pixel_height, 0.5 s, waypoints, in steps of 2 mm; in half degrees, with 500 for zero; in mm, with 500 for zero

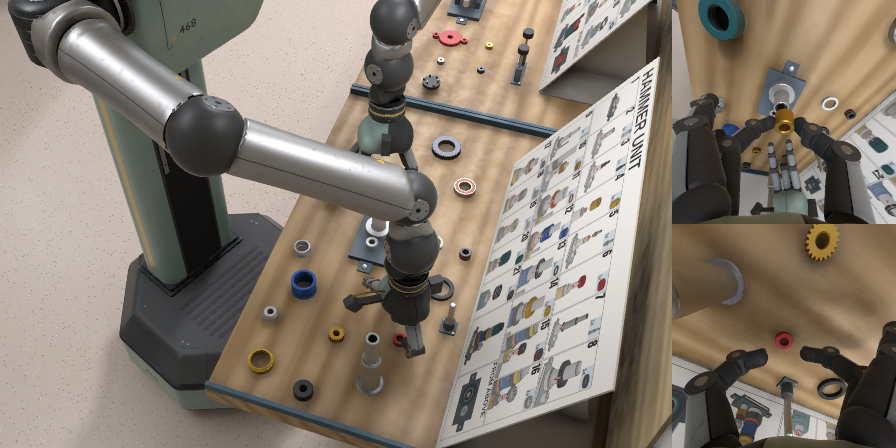R 101 1117 668, -1 100 0, -31 -1 95, 33, tips 0 -26 129, 23 103 129, 0 25 131, -23 103 129. L 77 1033 908, -1 98 -21, 100 0 -5, 17, tips 0 19 145, 23 -79 145, 0 -16 146, -23 -79 145. Camera 1945, 0 78 62, 100 0 0

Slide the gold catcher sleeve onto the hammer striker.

R400331414500500500499t500500500i500499500m500501500r500499500 L379191457499500500485t500489496i500500500m500516494r500500500
